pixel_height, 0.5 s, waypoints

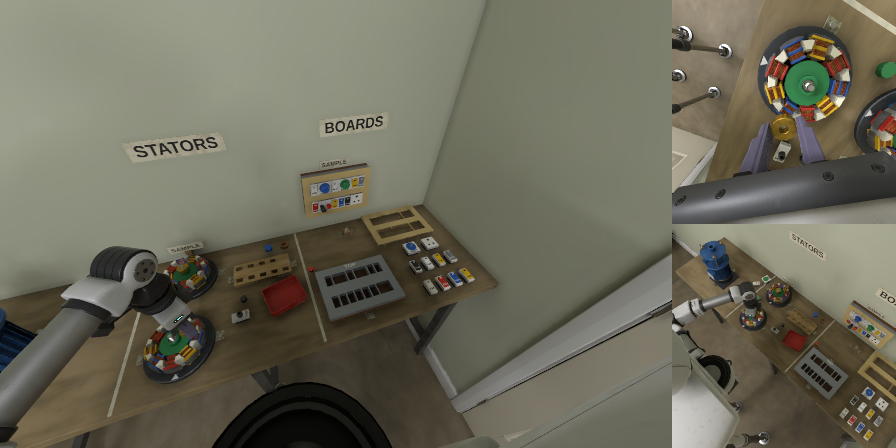R -342 538 233, 0 100 0, -84 0 55, 31. Base. Camera 647, 0 68 73, 100 0 0

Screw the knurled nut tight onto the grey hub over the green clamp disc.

R163331096500468501470
